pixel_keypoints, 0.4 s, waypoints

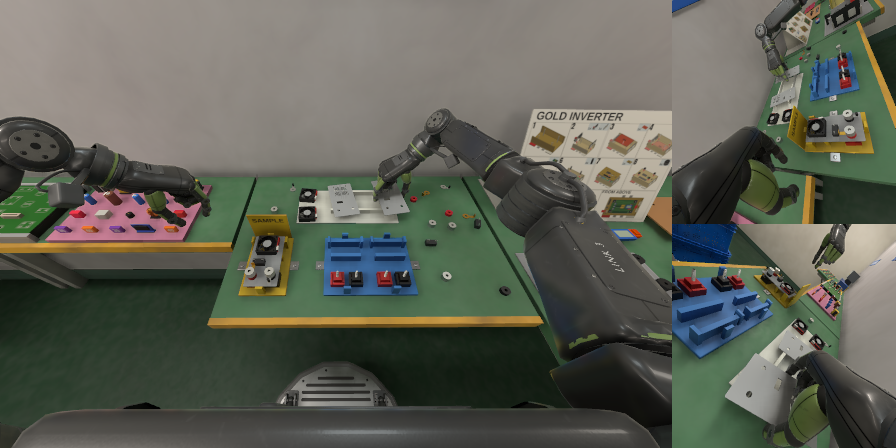R 160 -84 673, 0 64 77, -98 14 -12, 47, tips 15 4 124, 15 88 125, 6 43 72, -9 40 65, -22 40 58. L -303 -17 474, 0 64 77, -81 45 -37, 19, tips 15 -23 124, 15 -71 126, 7 -44 74, -10 -40 66, -21 -39 60. Base. Head 0 50. Camera 501, 0 -64 -77

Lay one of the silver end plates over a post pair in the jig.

R567454274567507305544508313t500502500i500498500m500500500r500500500l500500500 L323417498347493498367481498t500501500i500500500m500500500r500500500l500499499 B500500500
